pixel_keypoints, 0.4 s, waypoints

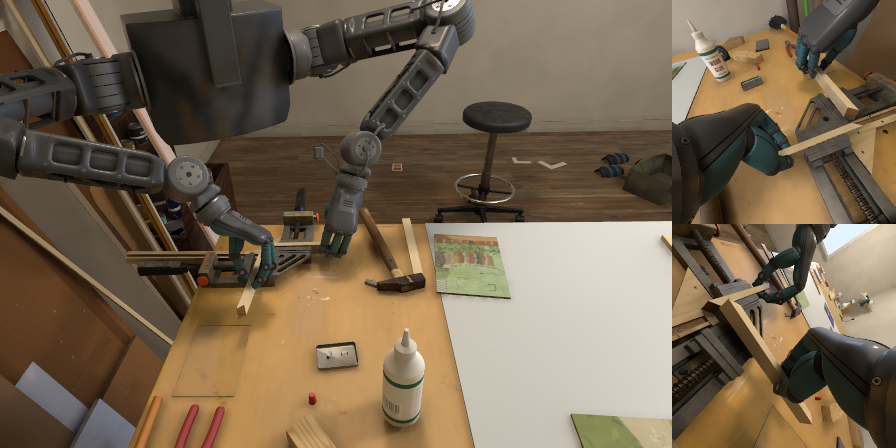R -154 104 843, 5 98 20, 99 -6 9, 6, tips 16 33 124, 20 55 126, 5 53 124, -13 49 122. L -26 47 972, -31 70 65, 1 -68 73, 6, tips 15 -37 124, 21 -58 126, 4 -60 125, -12 -60 121. Camera 1520, -4 -82 -56

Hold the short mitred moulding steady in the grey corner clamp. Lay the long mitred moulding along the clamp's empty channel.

R412493503414585506424583507t499521493i500485494m500498500r501495498 L505471501488525498487535503t502482493i500513495m500504499r500502500
